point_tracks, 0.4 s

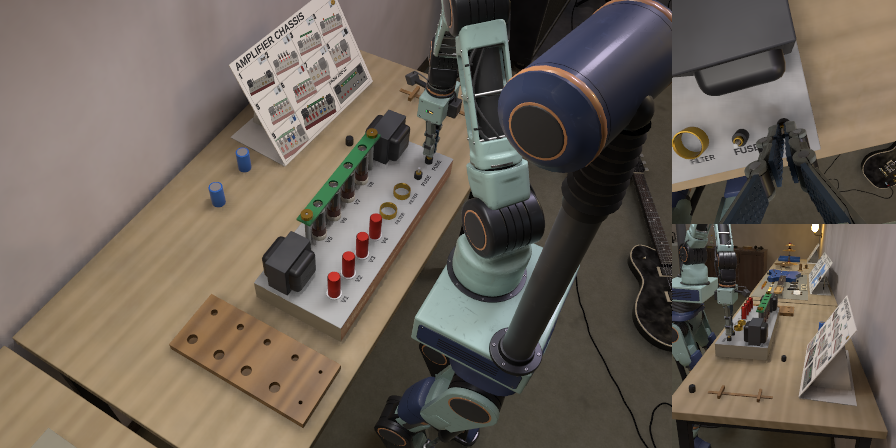R 232 -188 1545, 0 62 79, 51 -68 53, 5. Base. Camera 2040, 0 -62 -79
0: (435.7, 109.4, 1.450)
1: (427.3, 149.6, 1.538)
2: (431.6, 143.5, 1.552)
base: (0.000, 0.000, 0.000)

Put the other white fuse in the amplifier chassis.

0: (435.2, 111.9, 1.457)
1: (427.3, 151.1, 1.547)
2: (430.7, 146.1, 1.557)
